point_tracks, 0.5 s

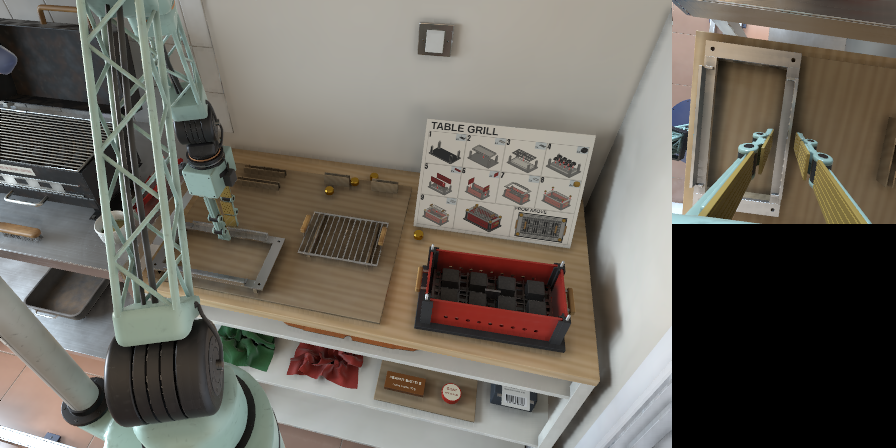R -303 5 1397, 5 69 72, 26 -71 66, 42. Base. Camera 1054, -5 -69 -72
0: (216.6, 193.3, 1.311)
1: (221.7, 232.9, 1.377)
2: (230.7, 217.1, 1.418)
base: (0.000, 0.000, 0.000)

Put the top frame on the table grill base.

0: (218.3, 199.2, 1.326)
1: (223.4, 237.9, 1.392)
2: (232.2, 222.1, 1.433)
